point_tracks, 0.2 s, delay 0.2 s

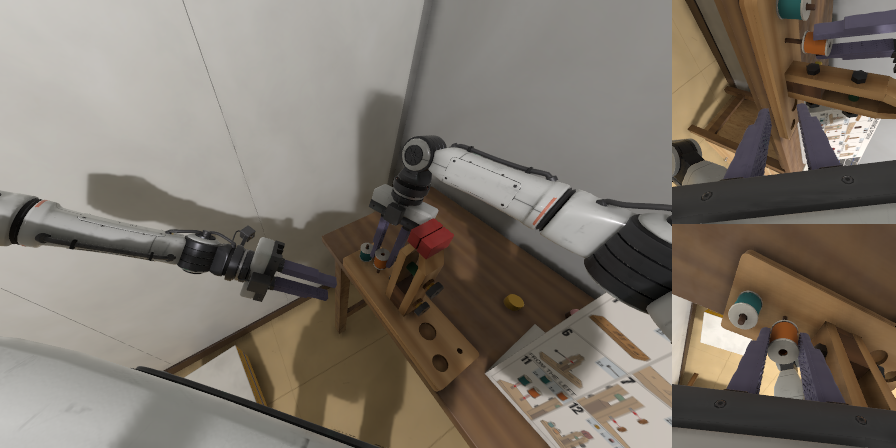R 115 80 562, -17 80 57, 75 48 -45, 34. L -21 139 498, 90 33 29, 44 -77 -46, 33. Base. Head 15 47. Camera 561, 0 -68 -73
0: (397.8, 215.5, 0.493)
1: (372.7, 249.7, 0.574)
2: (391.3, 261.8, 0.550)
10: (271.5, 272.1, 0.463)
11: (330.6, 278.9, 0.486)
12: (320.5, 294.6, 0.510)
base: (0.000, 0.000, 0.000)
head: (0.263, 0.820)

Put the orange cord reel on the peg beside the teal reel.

0: (396.8, 218.9, 0.501)
1: (373.8, 253.2, 0.580)
2: (388.9, 263.1, 0.560)
10: (271.5, 272.1, 0.464)
11: (330.6, 278.9, 0.486)
12: (320.4, 294.6, 0.511)
head: (0.262, 0.820)
